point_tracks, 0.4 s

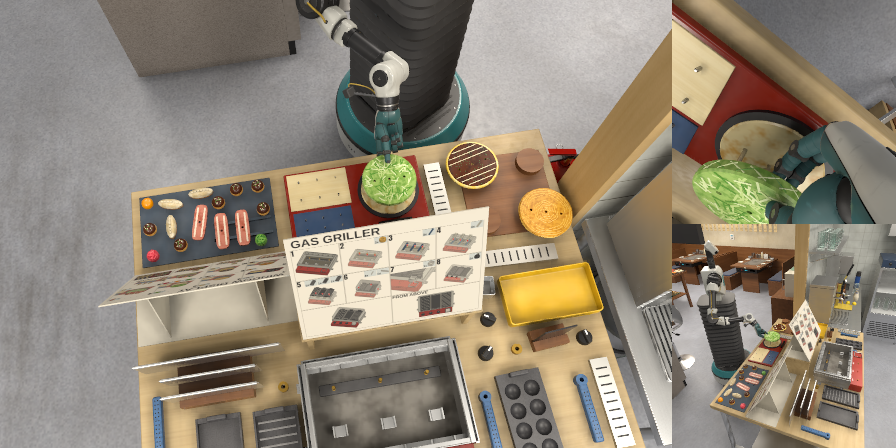R 137 -171 1623, 12 96 -24, -2 25 97, 9, tips 15 34 123, 24 58 124, 6 58 124, -10 43 56, -22 42 51. Base. Camera 1538, -2 -37 -93
0: (379.7, 118.6, 1.653)
1: (386.5, 157.7, 1.610)
2: (385.4, 161.4, 1.637)
3: (0.015, 0.034, 0.123)
4: (0.024, 0.058, 0.124)
5: (0.006, 0.058, 0.124)
6: (-0.010, 0.043, 0.056)
7: (-0.022, 0.042, 0.051)
base: (0.000, 0.000, 0.000)

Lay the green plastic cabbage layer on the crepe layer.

0: (380.1, 119.3, 1.657)
1: (386.8, 158.9, 1.618)
2: (386.0, 161.4, 1.637)
3: (0.017, 0.057, 0.114)
4: (0.022, 0.050, 0.121)
5: (0.006, 0.049, 0.121)
7: (-0.021, 0.041, 0.051)
